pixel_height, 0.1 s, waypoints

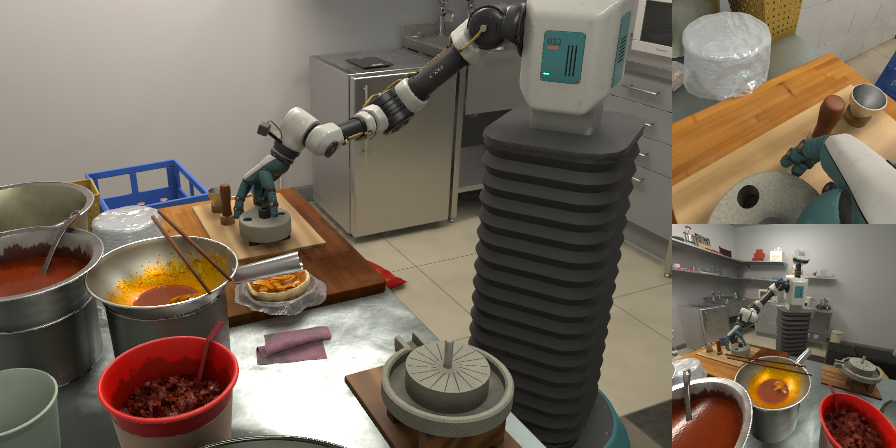R -191 625 1446, -4 85 -52, -83 26 50, 91, tips 15 -6 125, 24 100 125, 7 99 126, -10 40 66, -22 39 60. Base. Camera 719, -1 41 91, 100 1 0

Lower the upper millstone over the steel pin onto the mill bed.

R255212093500500500498t500502500i500496500m500499500r500500499l501500500 B500500500
